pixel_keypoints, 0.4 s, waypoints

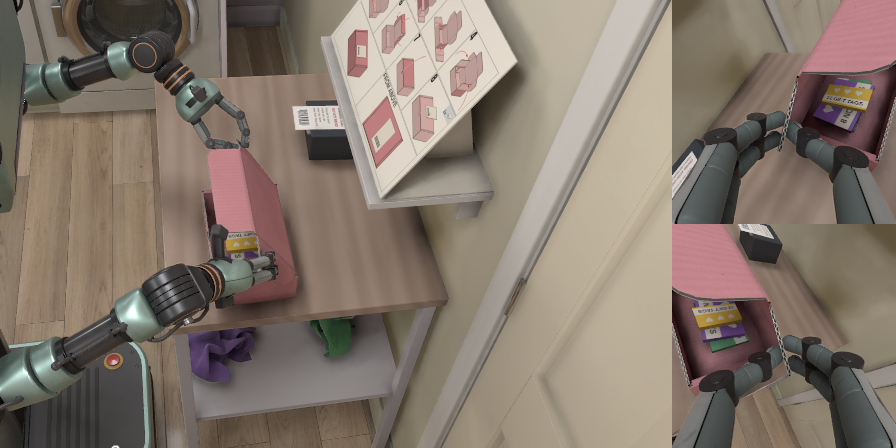R -126 65 1246, 44 -15 89, 89 -2 -45, 0, tips 0 -8 145, 12 6 146, -12 10 147. L -187 -155 1426, 67 71 20, -71 70 -10, 0, tips 0 9 145, 12 -6 146, -12 -9 148. Base. Camera 1967, 10 -64 -76

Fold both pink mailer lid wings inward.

R381559508418538507429548506t500504498i500498499m500492497 L359319486401391488407382494t500495498i500501499m500508497 B500500500
